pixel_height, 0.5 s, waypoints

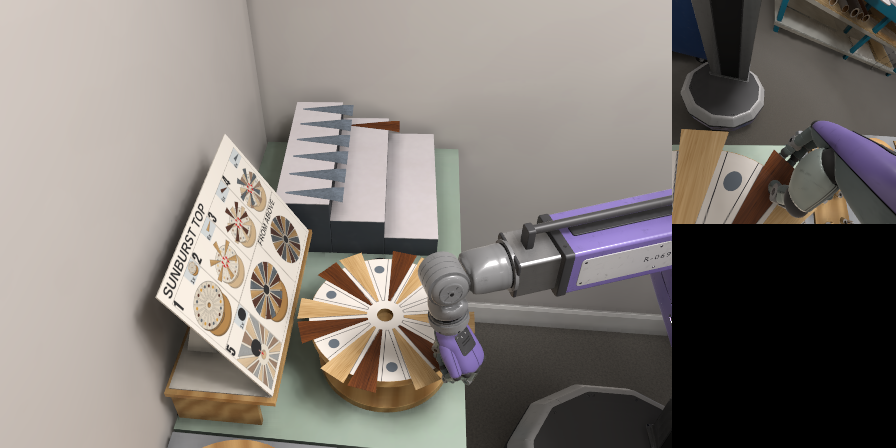R 158 970 642, -30 91 30, 67 42 -61, 23, tips 15 29 122, 24 68 123, 6 67 123, -8 30 77, -18 31 69. Base. Camera 1109, -3 69 72, 100 4 0

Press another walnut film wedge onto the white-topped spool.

R455362153499503500499t500499500i500499500m500500500r500500501l500502502
